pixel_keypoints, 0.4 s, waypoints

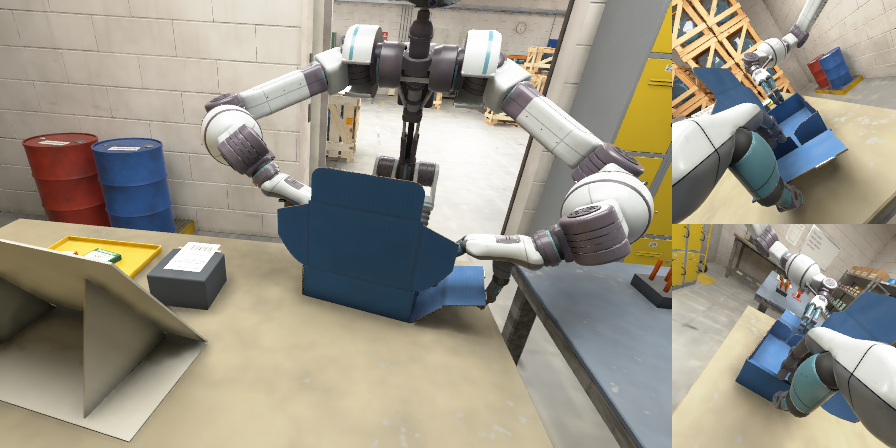R -60 38 830, 10 91 40, 95 4 -32, 24, tips 21 36 154, 30 78 154, 6 83 155. L 251 130 728, -37 79 49, 88 47 -11, 85, tips 21 -4 153, 30 -109 155, 6 -109 154. Base. Camera 498, 6 -90 -44

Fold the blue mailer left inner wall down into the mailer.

R467460509463529509483532507t500500500i500516503m501488495 L671513472663606473608561476t500507500i500492500m500492500 B500500500
